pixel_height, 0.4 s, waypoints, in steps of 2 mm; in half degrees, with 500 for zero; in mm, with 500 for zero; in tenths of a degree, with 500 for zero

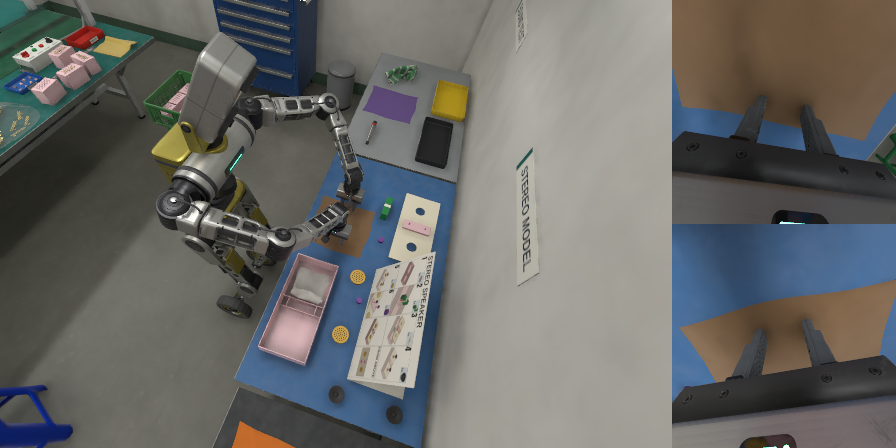R 85 1134 636, 0 100 0, -95 0 32, 44. L 146 1135 813, 0 100 0, -94 0 33, 43. Base. Camera 1932, 7 84 53, 100 -8 0

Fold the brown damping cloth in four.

R333241396500500500478 L347206396500500500479
